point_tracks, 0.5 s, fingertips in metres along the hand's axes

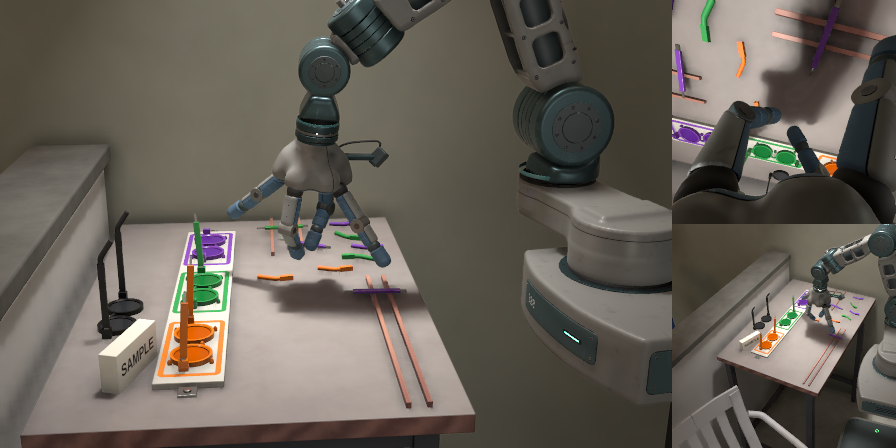R -45 29 1266, -11 92 38, -47 29 -83, 19, tips 0 -18 158, 124 0 138, 0 19 157, -124 0 138. Base. Camera 494, 0 -95 -31
0: (312.4, 164.8, 1.220)
1: (310.5, 238.7, 1.282)
2: (297.2, 247.0, 1.250)
3 thumb: (0.000, -0.018, 0.158)
4 index: (0.124, 0.000, 0.138)
5 middle: (0.000, 0.019, 0.157)
6 ring: (-0.124, 0.000, 0.138)
base: (0.000, 0.000, 0.000)

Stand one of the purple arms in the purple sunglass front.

0: (358.8, 175.9, 1.221)
1: (357.3, 251.9, 1.276)
2: (357.6, 261.2, 1.240)
3 thumb: (0.000, -0.018, 0.157)
4 index: (0.123, 0.000, 0.139)
5 middle: (0.000, 0.020, 0.158)
